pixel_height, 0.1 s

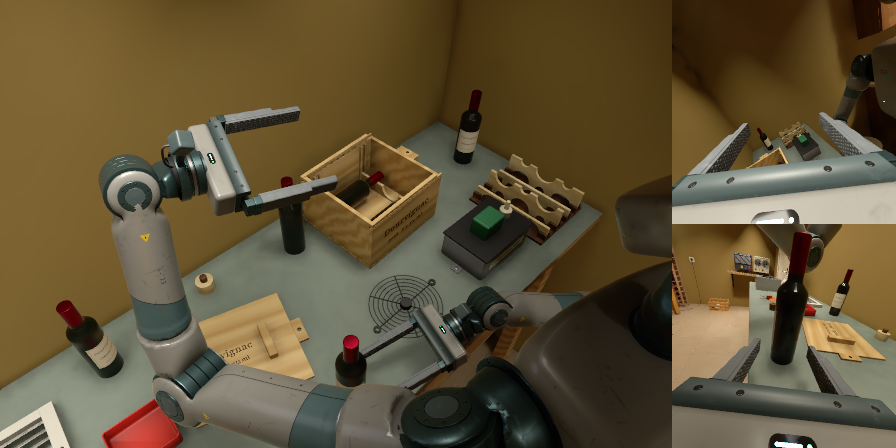R 68 917 442, -88 26 -40, -42 0 91, 86. L -50 462 585, 87 14 46, 42 27 -87, 128. Base. Camera 989, -1 73 68, 100 2 0

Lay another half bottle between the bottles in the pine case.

R369376068 L308147528500500500500
